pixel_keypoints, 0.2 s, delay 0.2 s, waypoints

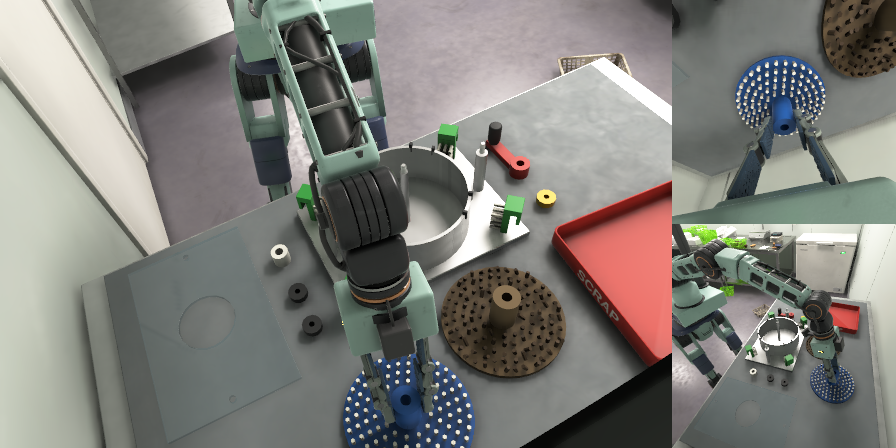R 84 213 646, 21 81 54, 96 -26 2, 35. Base. Camera 1578, -14 -59 -80

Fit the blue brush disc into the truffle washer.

R551643480548756483585742483 B500500500
